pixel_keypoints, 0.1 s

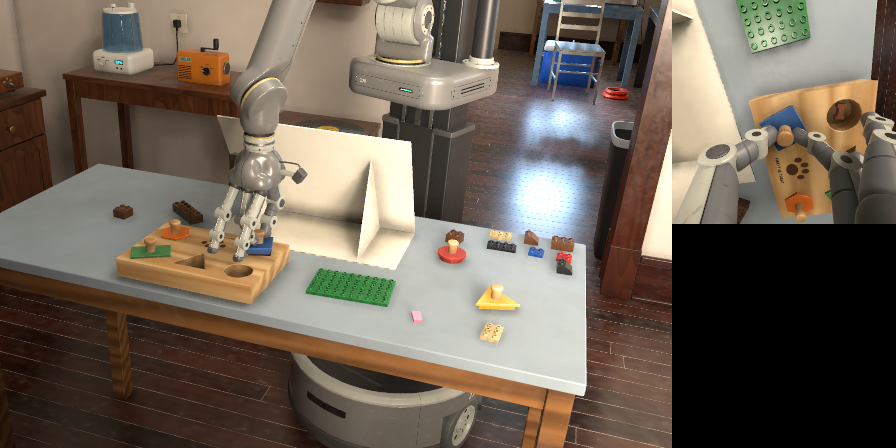R -153 15 1401, -4 91 41, -51 33 -79, 17, tips 0 -21 176, 30 106 171, 0 20 178, -30 105 171. Camera 677, 5 -91 -41

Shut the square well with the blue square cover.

R423433504426514499421519508t500503499i500500500m500495498r500500500
